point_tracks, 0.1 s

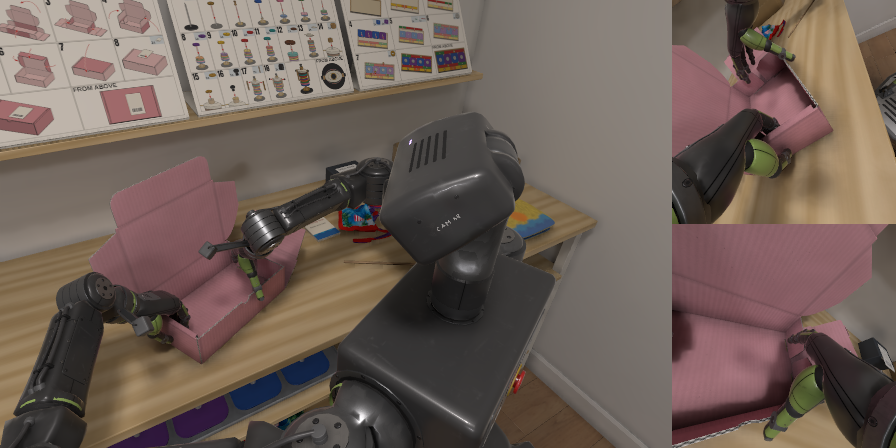R -201 125 958, -3 83 56, -45 -51 73, 96, tips 8 -23 118, 23 120 117, 6 148 107, -16 130 111, -30 105 102. L -334 230 851, -2 82 58, -51 49 -71, 9, tips 16 -44 120, 21 -68 125, 4 -69 125, -12 -69 121, -27 -69 109. Base. Camera 1466, 2 -82 -57
0: (241.9, 235.0, 0.891)
1: (254.6, 294.0, 0.916)
2: (239.6, 262.9, 1.001)
3: (0.008, -0.023, 0.118)
4: (0.023, 0.120, 0.117)
5: (0.006, 0.148, 0.107)
6: (-0.016, 0.130, 0.111)
7: (-0.030, 0.105, 0.102)
10: (156.4, 294.0, 0.782)
11: (163.9, 341.7, 0.840)
12: (175.3, 332.0, 0.861)
13: (0.016, -0.044, 0.120)
14: (0.021, -0.068, 0.125)
15: (0.004, -0.069, 0.125)
16: (-0.012, -0.069, 0.121)
17: (-0.027, -0.069, 0.109)
base: (0.000, 0.000, 0.000)

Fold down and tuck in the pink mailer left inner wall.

0: (241.9, 234.5, 0.890)
1: (255.0, 293.8, 0.913)
2: (240.2, 263.7, 0.999)
3: (0.015, -0.012, 0.123)
4: (0.021, 0.096, 0.125)
5: (0.004, 0.101, 0.125)
6: (-0.013, 0.102, 0.121)
7: (-0.028, 0.101, 0.104)
10: (156.0, 294.1, 0.781)
11: (165.4, 340.2, 0.843)
12: (173.2, 333.4, 0.858)
13: (0.019, -0.068, 0.109)
14: (0.020, -0.046, 0.117)
15: (0.004, -0.057, 0.121)
16: (-0.012, -0.063, 0.119)
17: (-0.027, -0.067, 0.109)
